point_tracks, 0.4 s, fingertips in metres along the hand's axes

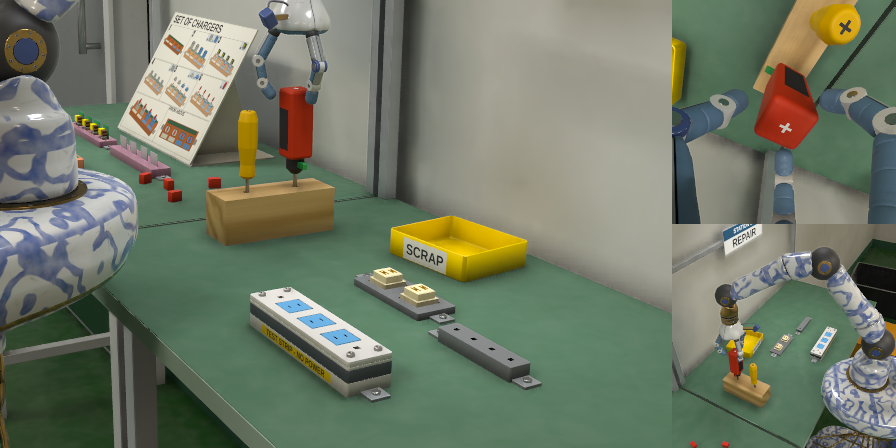R -59 -205 1547, -4 96 28, -52 -26 82, 66, tips 0 -41 146, 35 20 147, -35 20 147. Base. Camera 467, 3 -96 -28
0: (299.0, 10.5, 1.513)
1: (310.7, 94.2, 1.512)
2: (283.7, 85.8, 1.582)
3 thumb: (0.000, -0.041, 0.146)
4 index: (0.035, 0.020, 0.147)
5 middle: (-0.035, 0.020, 0.147)
base: (0.000, 0.000, 0.000)

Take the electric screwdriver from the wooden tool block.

0: (298.2, 56.7, 1.532)
1: (309.9, 139.4, 1.531)
2: (283.1, 129.1, 1.601)
4 index: (0.036, 0.020, 0.147)
5 middle: (-0.036, 0.020, 0.147)
